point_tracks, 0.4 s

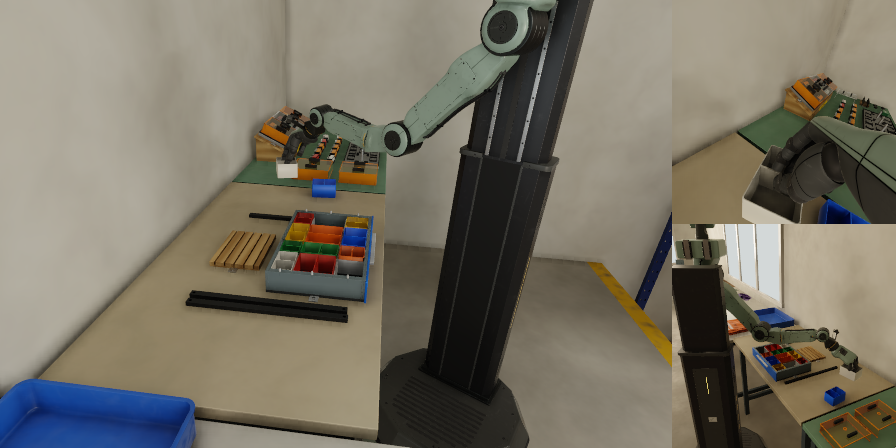R -188 -244 1657, -44 83 35, -17 -46 87, 0, tips 19 48 148, 31 65 150, 8 65 150, -13 51 68. Base. Camera 653, 4 -90 -43
0: (299.2, 131.8, 1.615)
1: (286.5, 160.6, 1.648)
2: (286.1, 158.9, 1.665)
3: (0.019, 0.048, 0.148)
4: (0.031, 0.065, 0.150)
5: (0.008, 0.065, 0.150)
6: (-0.013, 0.051, 0.068)
base: (0.000, 0.000, 0.000)

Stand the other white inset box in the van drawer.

0: (308.5, 136.6, 1.554)
1: (296.5, 167.6, 1.575)
2: (294.4, 165.8, 1.591)
3: (0.021, 0.063, 0.143)
4: (0.029, 0.058, 0.147)
5: (0.007, 0.057, 0.146)
